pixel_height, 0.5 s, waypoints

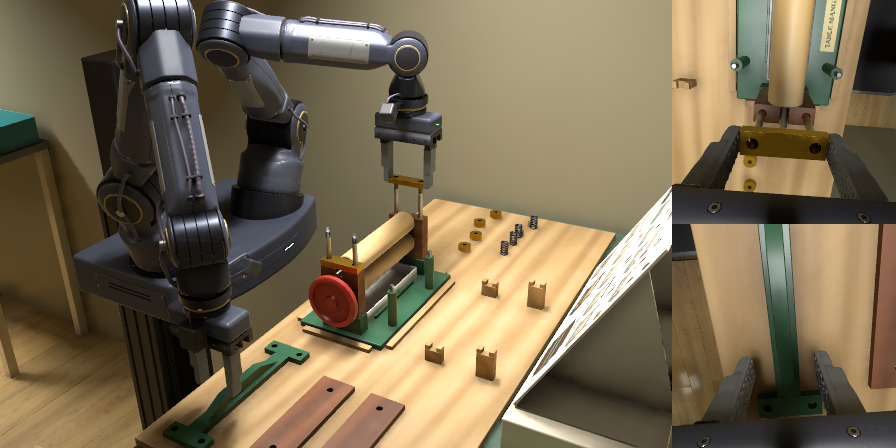R -196 624 842, 0 100 0, 84 0 -54, 49. L 109 477 1226, 0 100 0, -84 0 54, 70. Base. Camera 691, -2 42 91, 100 5 0

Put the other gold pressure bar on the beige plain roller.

R217378067499500500500 L407181205501499500486
